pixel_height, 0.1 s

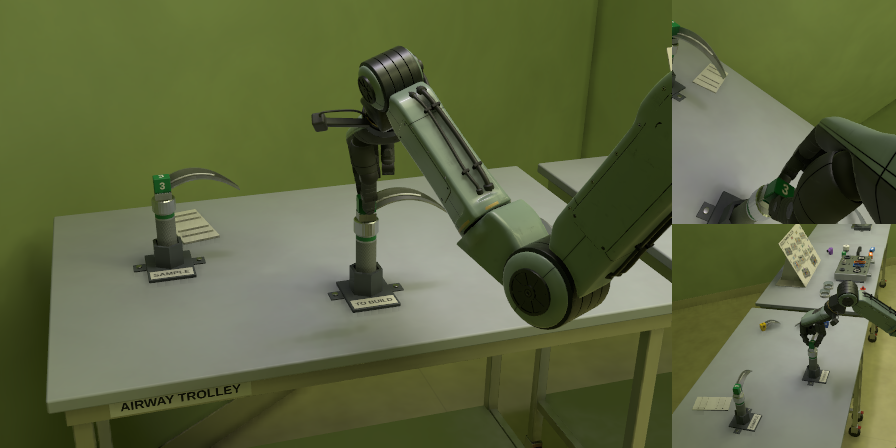R 44 531 1271, 3 100 4, -11 -3 99, 4, tips 19 40 148, 21 73 150, 8 54 76, -13 52 67. Base. Camera 697, 0 41 91, 100 1 0

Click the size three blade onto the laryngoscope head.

R366200163500500500496t506536484i507463482m500500500r500500500 B500500500
